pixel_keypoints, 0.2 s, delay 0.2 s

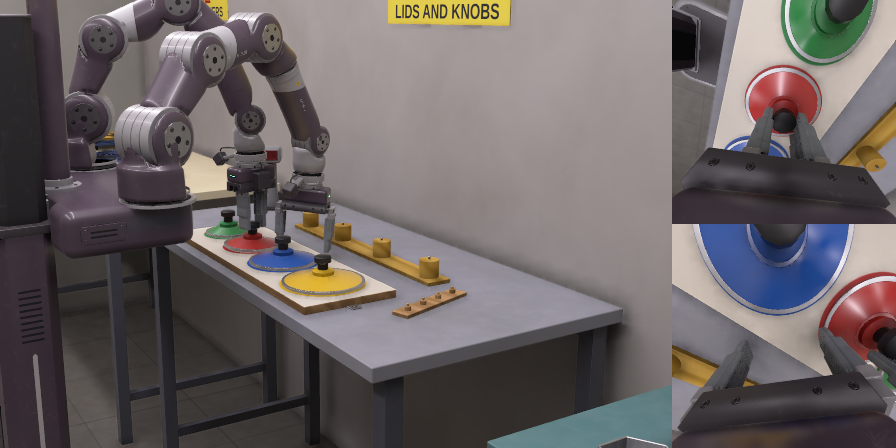R -69 40 1891, -7 96 25, -98 -12 18, 94. L -179 -4 1904, 1 97 23, 73 -17 67, 31. Base. Camera 512, -1 -97 -24

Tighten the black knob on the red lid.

R471445500493531500441521500 L415414501428492503405499498 B500500500
